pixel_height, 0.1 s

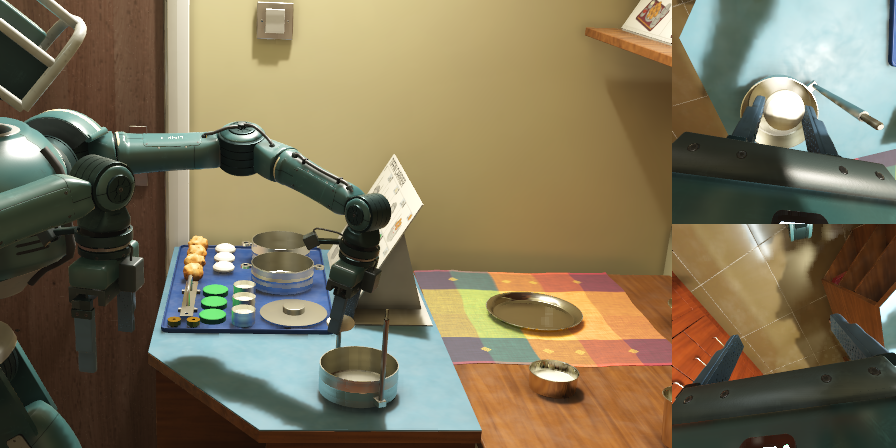R -264 523 1093, 1 100 1, 18 -1 98, 110. L 42 668 1521, -17 98 7, 40 0 91, 47. Base. Camera 797, 1 31 95, 100 -5 0

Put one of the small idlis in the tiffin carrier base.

R107340274 L339344083500500500497 B500500500
